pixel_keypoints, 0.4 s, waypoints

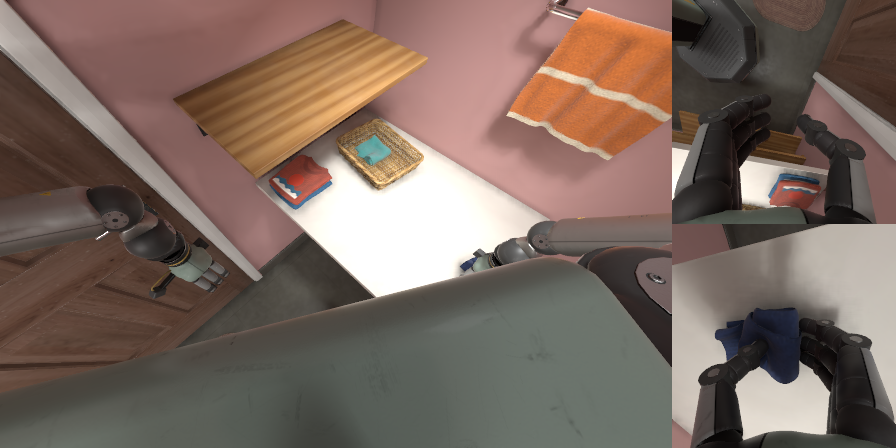R 466 165 789, 12 40 91, -76 63 -18, 35, tips 0 -28 144, 23 25 147, 0 26 147, -23 25 147. L -339 135 641, 0 47 88, -84 -48 26, 30, tips 0 24 145, 23 -23 146, 0 -23 147, -23 -23 147. Base. Camera 794, 0 -48 -88

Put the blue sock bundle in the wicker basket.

R657558505643565504635578506t500506501i500492500m500492500r500492500 L350550500367564501382581498t500500500i500501500m500500500r500500500 B500500500
